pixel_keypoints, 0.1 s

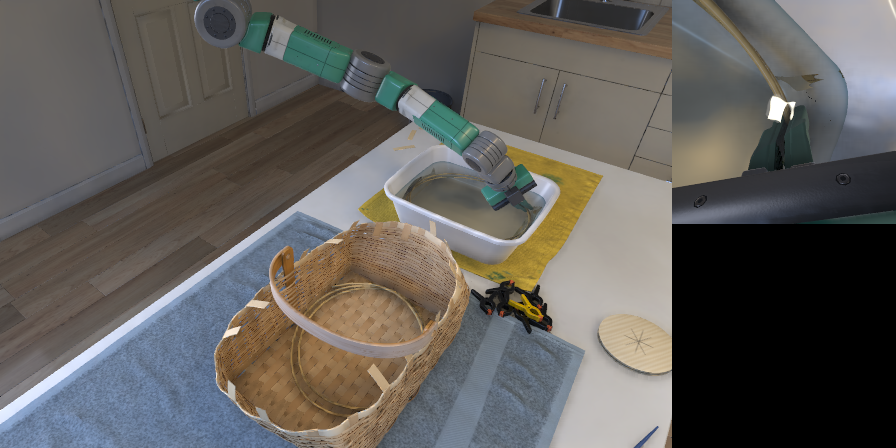R 465 -31 1211, 61 57 55, 78 -55 -30, 4. Base. Camera 778, 0 -78 -62

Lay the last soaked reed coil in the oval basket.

R666426490683474490689469492
